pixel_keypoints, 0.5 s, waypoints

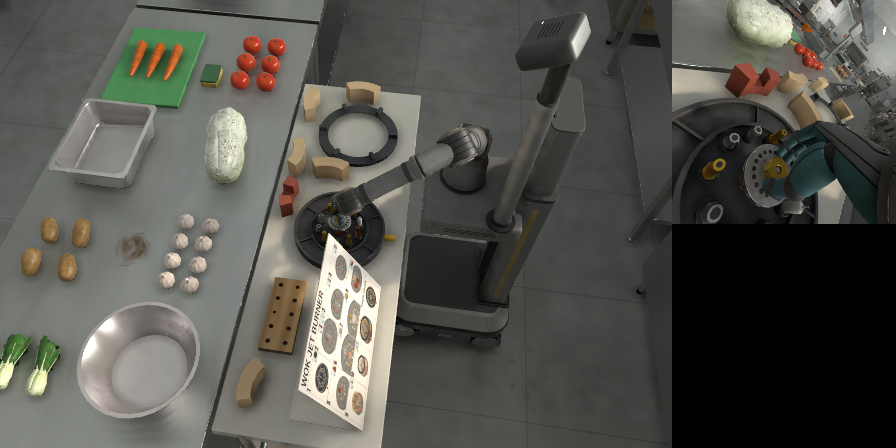R 8 -22 1786, 3 62 78, -20 -76 61, 32, tips 13 17 105, 18 60 105, 3 61 105. Base. Camera 1560, -1 -56 -83

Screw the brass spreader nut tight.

R498454497512489507492489493t500499500i500501500m500501500 B500500500
